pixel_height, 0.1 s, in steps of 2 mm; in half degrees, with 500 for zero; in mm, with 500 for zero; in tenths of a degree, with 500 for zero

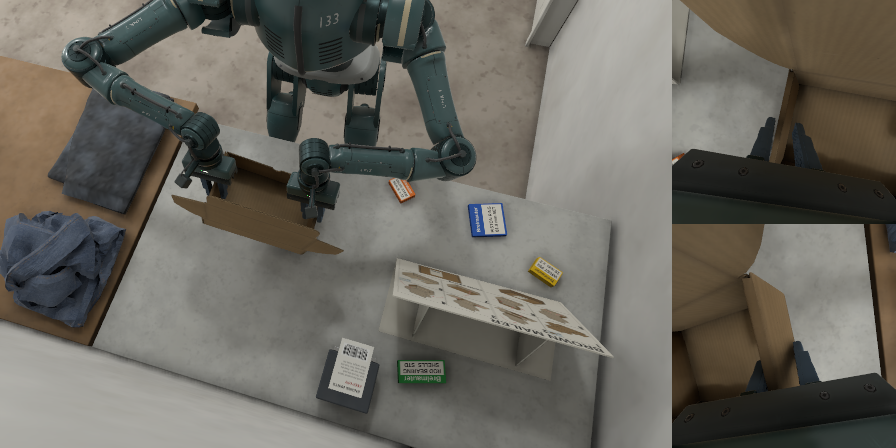R -313 1024 443, -8 97 -24, -97 -1 26, 27. L -75 1025 382, -8 97 -24, -96 -1 26, 26. Base. Camera 1951, -2 94 33, 100 2 0

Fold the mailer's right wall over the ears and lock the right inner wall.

R218194455496500500499 L312214462 B500500500
